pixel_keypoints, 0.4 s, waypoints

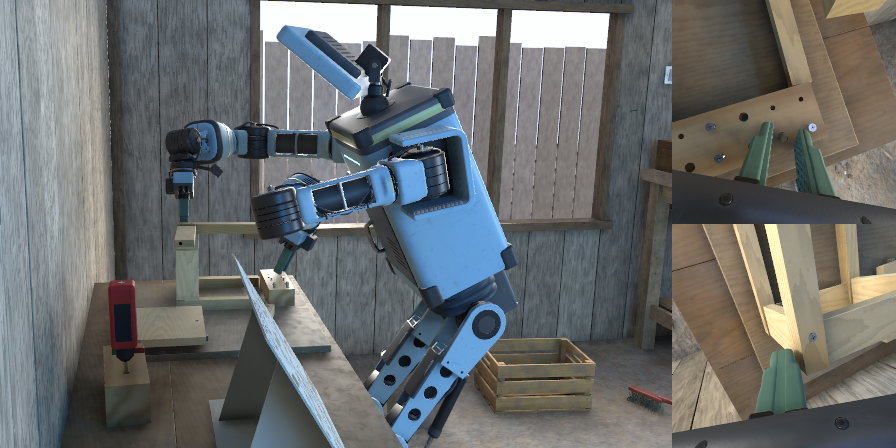R -379 0 2048, 3 99 -14, 15 -15 -98, 0. L -136 107 2040, -45 84 31, 30 -18 94, 22. Base. Camera 1405, 2 -98 -21

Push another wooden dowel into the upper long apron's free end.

R348428500348499502348498498 L466502500447561496443565504 B500500500
